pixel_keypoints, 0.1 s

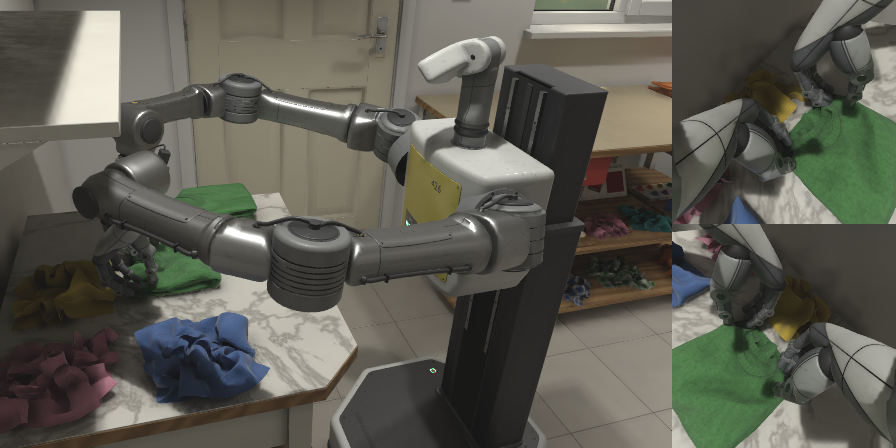R -380 42 1163, 31 78 54, -74 56 -38, 19, tips 16 33 134, 25 68 135, 7 69 135, -12 69 132. L -351 99 1063, 29 76 58, 96 -22 -19, 19, tips 16 -33 134, 25 -68 135, 6 -68 135, -12 -69 131. Base. Camera 1457, 5 -87 -49

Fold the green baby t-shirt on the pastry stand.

R279455500314523500293540496t500499500i500501500m500501500r500501500 L274503500312579499289584497t500501500i500499500m500499500r501499500 B500500500
